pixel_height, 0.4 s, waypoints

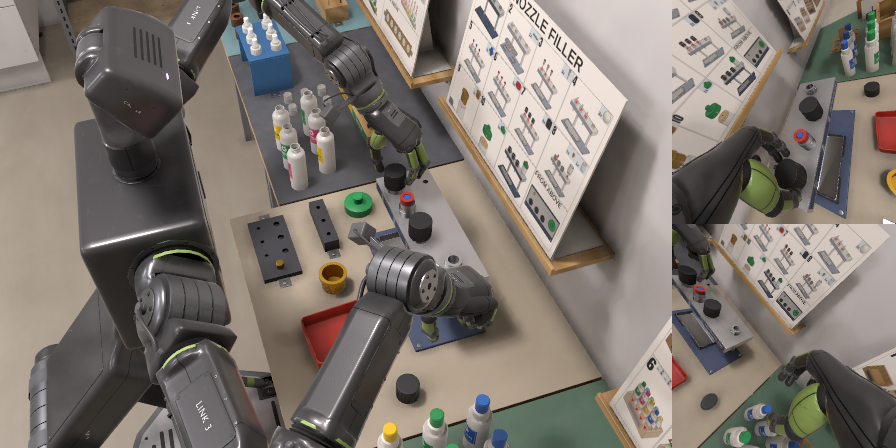R 115 835 570, -1 100 0, 81 1 59, 45, tips 15 17 124, 24 77 125, 7 77 125, -10 40 66, -21 39 60. L 63 932 976, -2 100 0, -88 -2 47, 46, tips 16 -16 124, 23 -77 125, 6 -77 125, -10 -40 66, -21 -39 59. Base. Camera 1151, -4 74 67, 100 5 0

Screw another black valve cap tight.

R450321316500500500501t500500500i500500500m500500500r500500500l500500500 L395171219500423501501t500500500i501500500m500501500r500500500l500500500 B500501500
